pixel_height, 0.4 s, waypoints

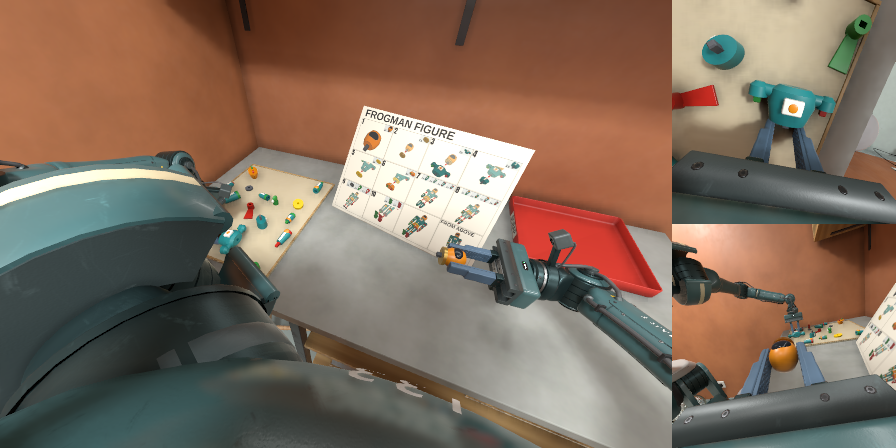R 215 371 295, -96 -8 26, 26 -1 97, 35. L -312 503 479, 18 98 -6, -30 -1 -95, 26. Base. Head 47 44. Camera 527, 0 69 72, 100 0 0

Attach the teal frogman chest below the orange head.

R454258157500500500465 L218234024500500500474 B500500500
